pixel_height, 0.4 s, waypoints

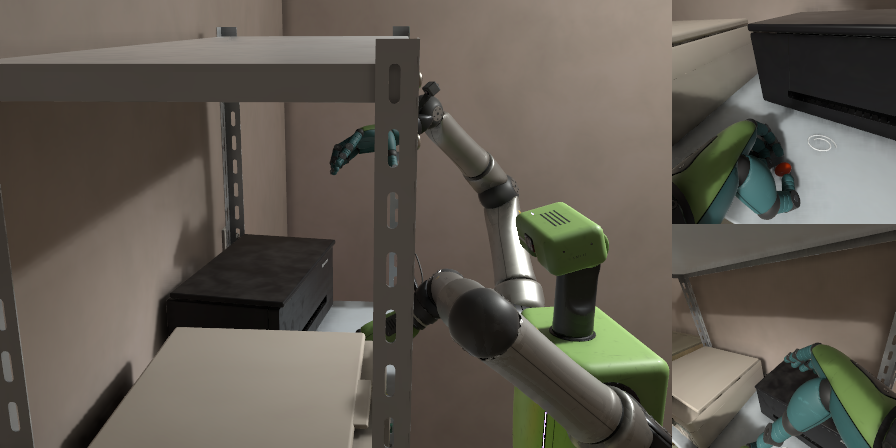R 58 282 1397, -16 68 -72, -96 -27 -4, 96, tips 15 -12 123, 21 106 124, 4 106 125, -13 107 122, -28 104 102. L 49 630 1301, -29 85 45, 84 0 54, 15, tips 18 -25 107, 18 -66 108, 6 -44 69, -10 -41 62, -22 -40 56. Camera 640, 0 27 96, 100 1 0

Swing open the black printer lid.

R366170358 L356335056513492511534t497525516i497473517m500500505r500500503l500500502
